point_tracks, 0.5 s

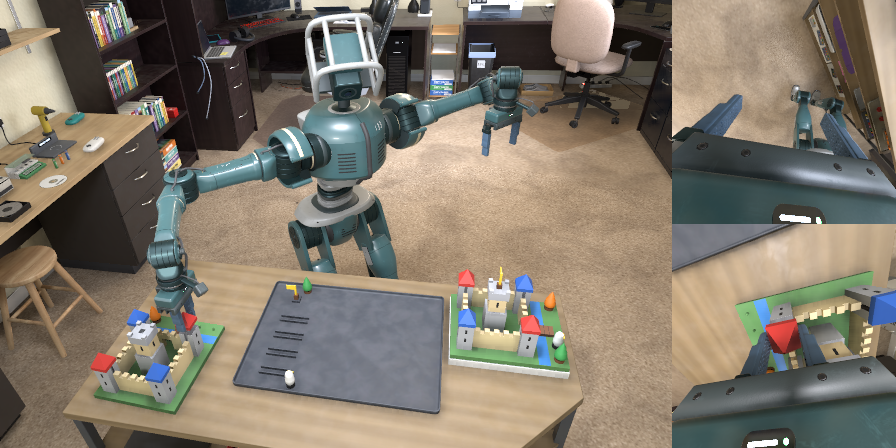R -373 238 1235, 5 82 57, -25 57 -79, 39. L 496 -238 1510, 6 82 57, -83 35 -42, 110. Base. Camera 1006, -5 -82 -57
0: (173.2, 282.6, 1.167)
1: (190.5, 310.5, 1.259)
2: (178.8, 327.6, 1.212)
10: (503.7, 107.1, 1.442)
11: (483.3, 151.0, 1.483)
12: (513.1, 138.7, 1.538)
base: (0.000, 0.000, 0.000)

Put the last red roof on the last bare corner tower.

0: (173.6, 283.9, 1.169)
1: (189.7, 313.2, 1.257)
2: (180.2, 327.1, 1.219)
10: (503.8, 107.1, 1.442)
11: (483.3, 151.0, 1.483)
12: (513.1, 138.7, 1.538)
